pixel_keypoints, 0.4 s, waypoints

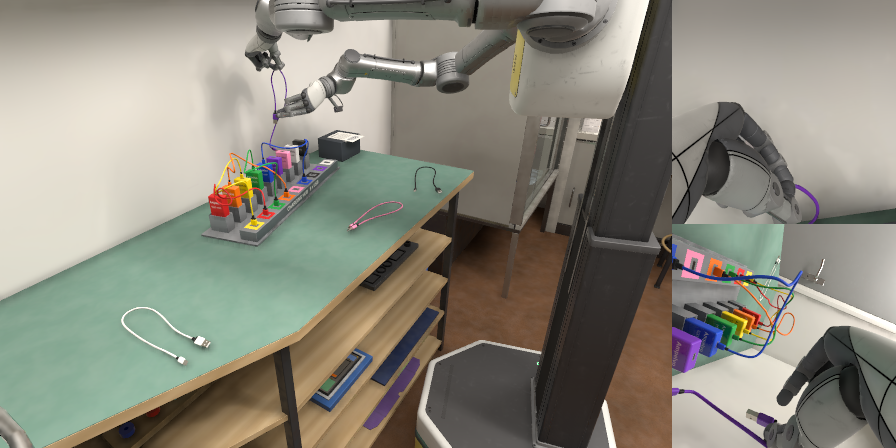R -165 -334 1302, -95 29 14, 2 48 -88, 10, tips 15 32 134, 16 69 135, 7 47 80, -10 44 72. L -177 -448 1250, 30 46 84, 89 18 -42, 0, tips 19 -46 123, 20 -56 124, 7 -49 68, -11 -47 60. Base. Camera 1373, -4 -88 -48

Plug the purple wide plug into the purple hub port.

R480315501443334498442337504t500500500i500500500m500500500r500500500 L419217500442268499434268502t505466479i506529476m500500500r500500500 B500500500
